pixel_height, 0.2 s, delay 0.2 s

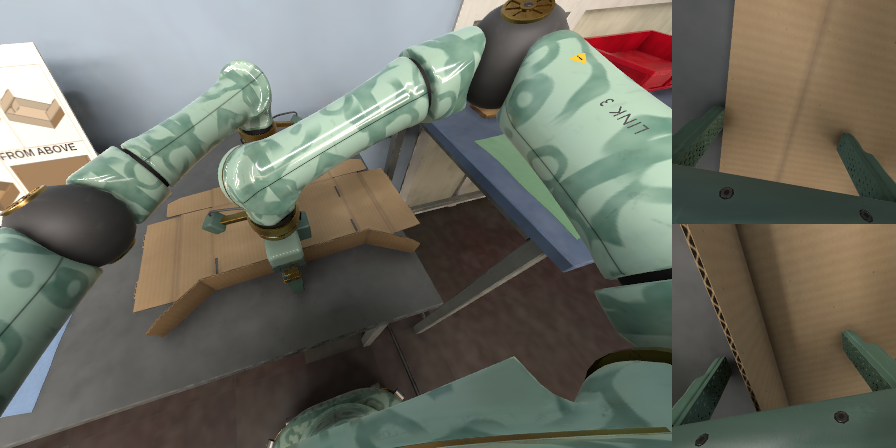R -87 385 195, -1 100 2, -33 -2 94, 108. L -147 384 386, 0 100 -4, 33 -4 -94, 110. Base. Head -17 54. Camera 398, 0 81 58, 100 0 0

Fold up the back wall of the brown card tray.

R290260005497500499501 L274186018497500499500 B500500500
